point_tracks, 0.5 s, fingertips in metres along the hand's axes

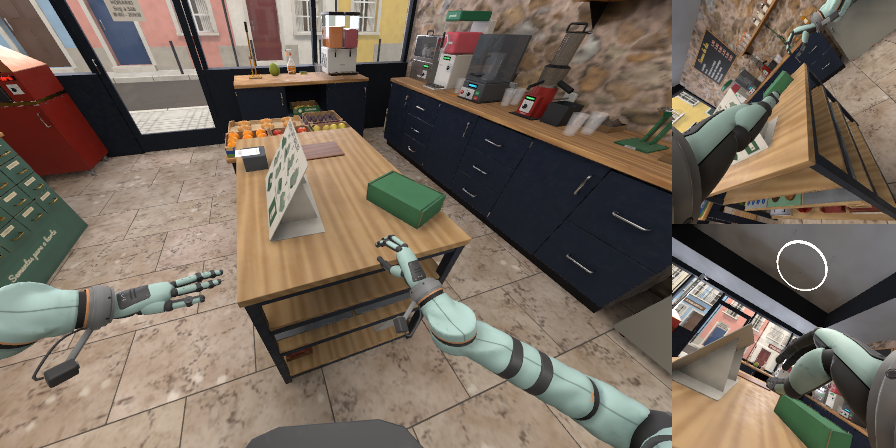R 106 67 530, -52 -14 85, -3 -98 -18, 21, tips 12 22 104, 18 57 105, 3 56 105. L -296 170 444, 21 59 78, -72 63 -28, 24, tips 47 -87 63, 22 -118 84, 4 -129 86. Base. Camera 1418, 1 -74 -67
0: (422.7, 266.7, 0.428)
1: (379.7, 259.7, 0.533)
2: (379.8, 242.9, 0.526)
3 thumb: (0.012, 0.022, 0.104)
4 index: (0.018, 0.057, 0.105)
5 middle: (0.003, 0.056, 0.105)
10: (130.0, 286.8, 0.350)
11: (175.6, 317.0, 0.438)
12: (195.8, 300.7, 0.450)
13 thumb: (0.047, -0.087, 0.063)
14 index: (0.022, -0.118, 0.084)
15 middle: (0.004, -0.129, 0.086)
base: (0.000, 0.000, 0.000)

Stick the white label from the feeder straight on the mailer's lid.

0: (423.6, 266.8, 0.429)
1: (380.3, 259.7, 0.534)
2: (380.5, 242.9, 0.526)
4 index: (0.018, 0.056, 0.105)
10: (130.6, 286.7, 0.350)
11: (176.1, 316.9, 0.438)
12: (196.4, 300.6, 0.450)
14 index: (0.023, -0.120, 0.081)
15 middle: (0.004, -0.129, 0.085)
base: (0.000, 0.096, -0.075)
